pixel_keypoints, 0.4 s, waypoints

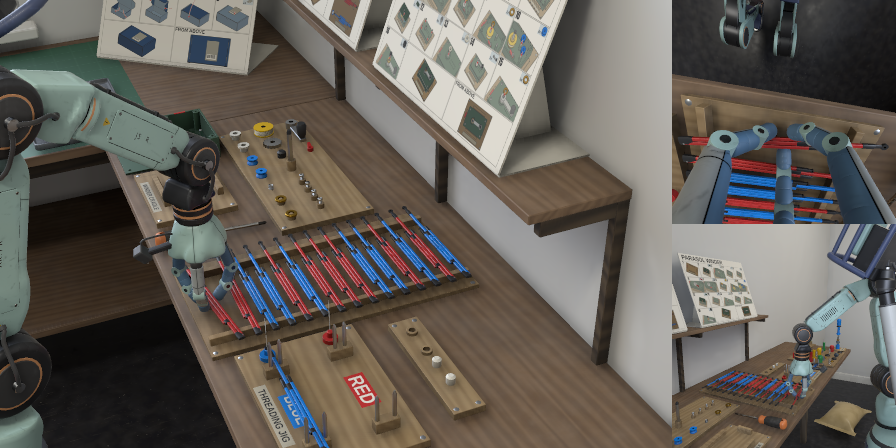R -209 115 1581, 4 85 53, -3 -53 85, 19, tips 0 -18 147, 12 6 147, -19 11 147. Base. Camera 952, -4 -85 -53

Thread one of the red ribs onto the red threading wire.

R360501494368601500369591490t500505497i494497496m508496497 B500500500
